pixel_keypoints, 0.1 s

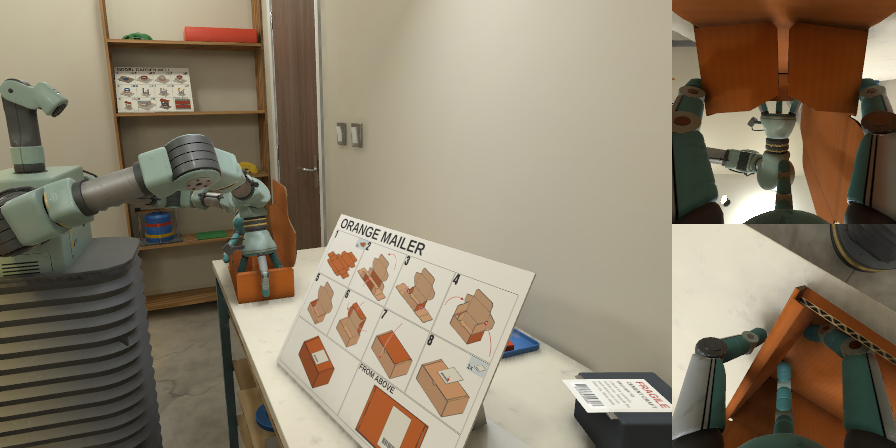R -181 164 1194, 13 99 3, -28 1 96, 50, tips 0 -31 147, 31 16 147, -28 17 147. L -232 57 1349, 31 53 -79, 77 34 54, 142, tips 0 88 144, 78 -46 142, -68 -39 147. Base. Camera 451, -2 -97 -23

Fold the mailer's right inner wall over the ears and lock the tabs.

R421527500430600497426595503t500500500i503506502m501499500 L411495500441540498395515501t500495502i495505503m500500500 B500500500
